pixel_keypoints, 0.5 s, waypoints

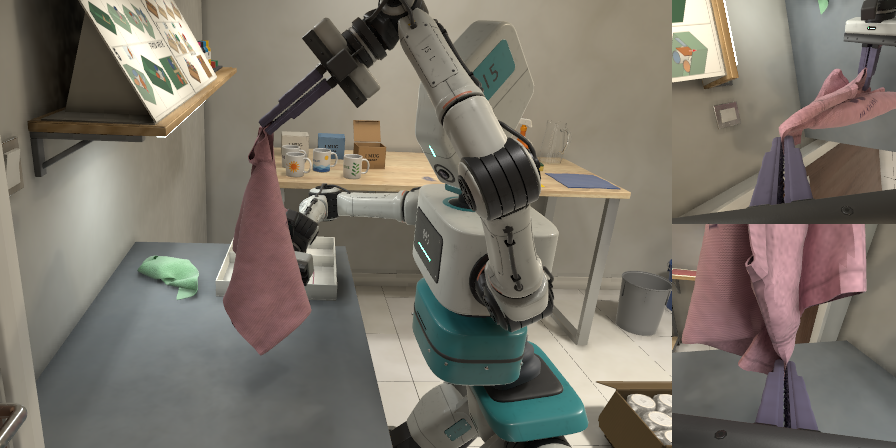R -159 163 1038, -32 58 -75, -94 -16 29, 3. L -101 -155 878, -78 61 17, 63 72 29, 3. Base. Camera 632, 5 -94 -33

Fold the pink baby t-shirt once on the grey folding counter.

R439543511421613519408608519 L492276495439365497427344495 B500500500
